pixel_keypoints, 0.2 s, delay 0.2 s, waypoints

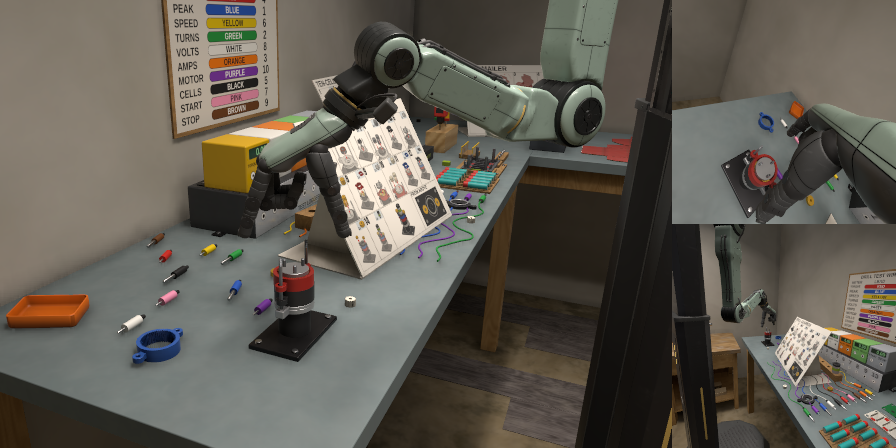R -58 4 805, -1 94 34, -100 0 -4, 82, tips 20 -12 148, 20 125 149, 8 52 89, -14 48 79. Base. Camera 443, 1 -94 -34

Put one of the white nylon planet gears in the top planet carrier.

R464393538495514537438510549t499512501i499483501m500500500r500500500 B500500499
